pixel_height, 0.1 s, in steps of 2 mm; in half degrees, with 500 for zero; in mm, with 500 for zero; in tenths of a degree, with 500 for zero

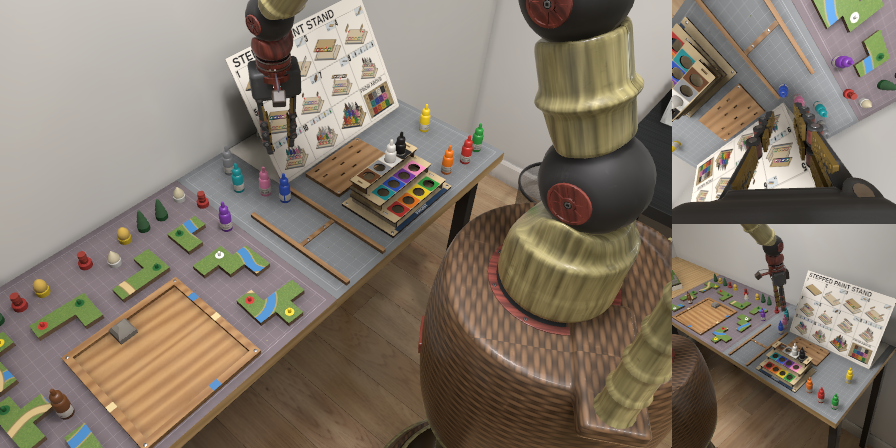R -114 760 975, -1 100 8, -98 0 -21, 31. Base. Camera 1722, 0 72 69, 100 0 0

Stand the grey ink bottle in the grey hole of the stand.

R254138477503536501500 B500500500
